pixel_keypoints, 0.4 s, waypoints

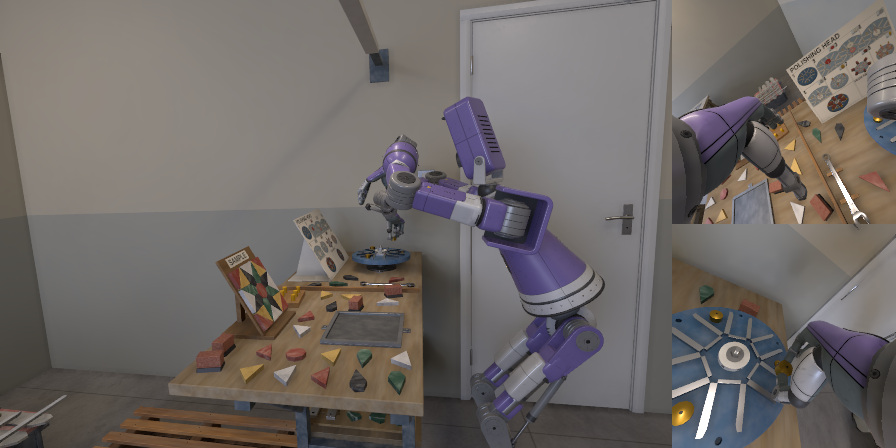R 261 73 1763, 5 99 15, 60 -14 78, 10, tips 18 29 107, 18 63 108, 7 45 63, -10 43 56. L 156 -86 1477, 5 99 15, 98 -2 -21, 96, tips 15 12 123, 21 -106 124, 4 -106 125, -13 -107 122. Base. Camera 480, -5 -99 -15

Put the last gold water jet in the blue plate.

R557483501557523503557522499t500505497i501493497m500499500r500499501 L539416500
